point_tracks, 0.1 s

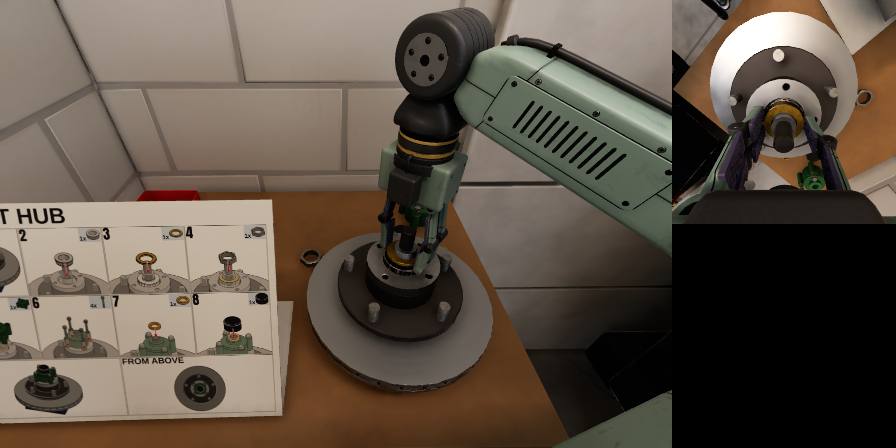R 100 31 447, 0 77 64, -76 -42 49, 50. Base. Camera 488, 0 -76 -64
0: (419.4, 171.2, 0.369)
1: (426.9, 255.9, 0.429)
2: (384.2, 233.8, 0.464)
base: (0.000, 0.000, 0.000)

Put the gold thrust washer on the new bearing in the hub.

0: (418.7, 174.9, 0.373)
1: (423.1, 254.5, 0.438)
2: (386.3, 239.7, 0.461)
